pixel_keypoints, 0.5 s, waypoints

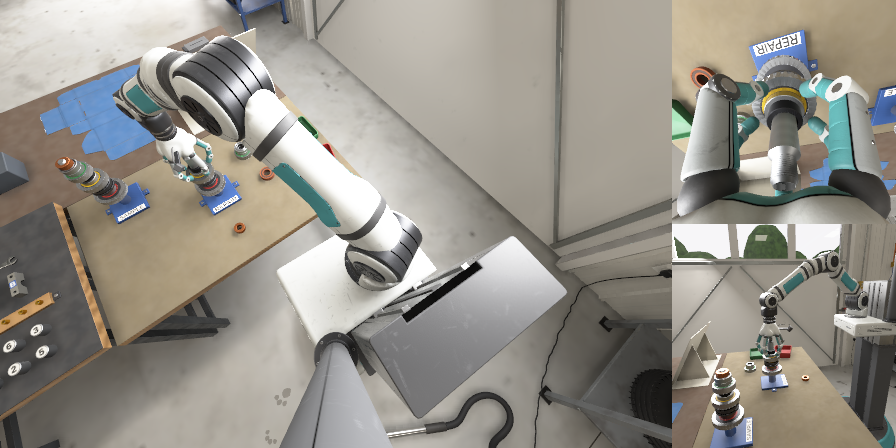R -458 -188 796, 0 38 92, -85 -48 20, 67, tips 0 -42 147, 40 -13 147, 25 34 147, -24 34 147, -40 -13 147. Base. Camera 1644, 0 -38 -92

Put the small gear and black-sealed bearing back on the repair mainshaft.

R318340378357397393333377399t500499500i501499500m501501500r499501500l500500500
